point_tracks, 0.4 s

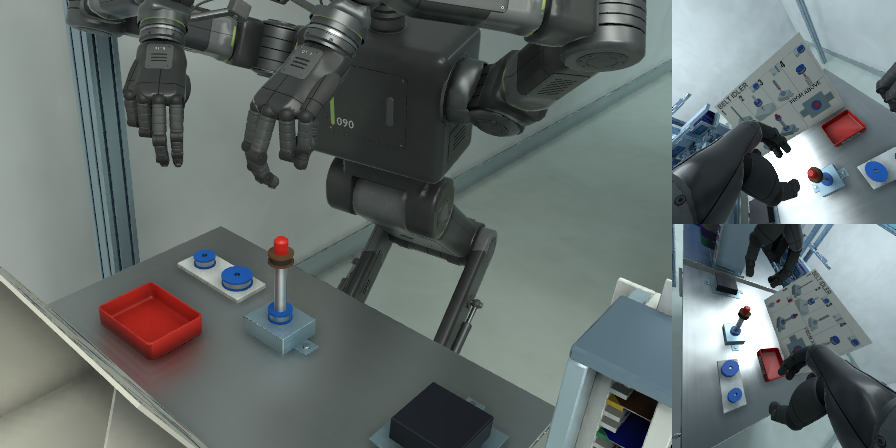R -218 -102 974, -4 89 46, 6 46 -89, 41, tips 15 20 124, 23 75 125, 6 77 125, -10 40 65, -21 39 59. L -59 -65 820, -4 87 50, 64 -36 68, 40, tips 15 -18 124, 24 -73 126, 6 -74 125, -10 -40 66, -21 -39 60. Camera 588, 5 -87 -49
0: (167.3, 59.1, 0.919)
1: (176.0, 139.5, 1.001)
2: (169.9, 156.1, 0.947)
3: (0.015, 0.020, 0.124)
4: (0.023, 0.075, 0.125)
5: (0.006, 0.077, 0.125)
6: (-0.010, 0.040, 0.065)
7: (-0.021, 0.039, 0.059)
10: (283.0, 61.7, 0.761)
11: (300.2, 157.3, 0.841)
12: (263.9, 173.6, 0.800)
13: (0.015, -0.018, 0.124)
14: (0.024, -0.073, 0.126)
15: (0.006, -0.074, 0.125)
16: (-0.010, -0.040, 0.066)
17: (-0.021, -0.039, 0.060)

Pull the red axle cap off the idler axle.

0: (167.9, 59.4, 0.919)
1: (176.6, 139.1, 1.004)
2: (170.3, 157.5, 0.943)
3: (0.015, 0.015, 0.125)
4: (0.024, 0.078, 0.125)
5: (0.006, 0.079, 0.125)
6: (-0.010, 0.041, 0.066)
7: (-0.020, 0.039, 0.059)
10: (281.7, 122.5, 0.795)
11: (297.5, 209.9, 0.873)
12: (263.0, 226.3, 0.835)
13: (0.015, -0.020, 0.124)
14: (0.024, -0.074, 0.125)
15: (0.006, -0.073, 0.125)
